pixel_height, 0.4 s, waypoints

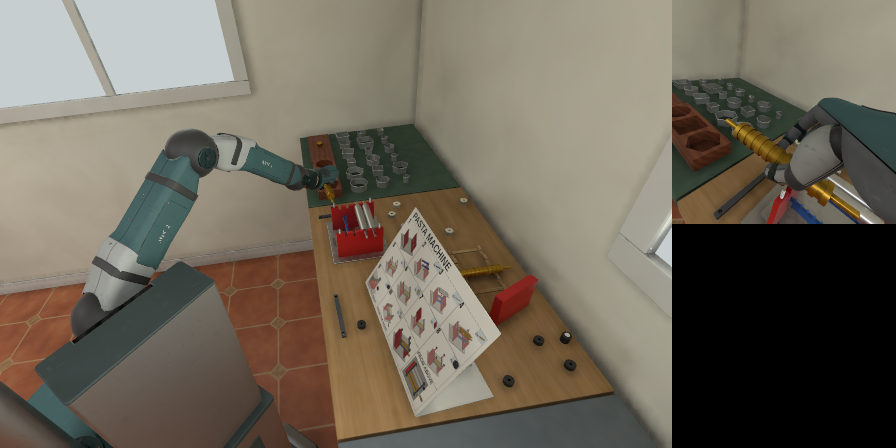R -82 668 1066, -8 83 55, 86 -22 46, 12, tips 15 29 124, 15 66 125, 7 45 62. Base. Camera 865, -5 62 78, 100 8 0

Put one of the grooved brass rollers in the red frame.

R344204151500507488488t503519494i503481494m500500500 B500500500
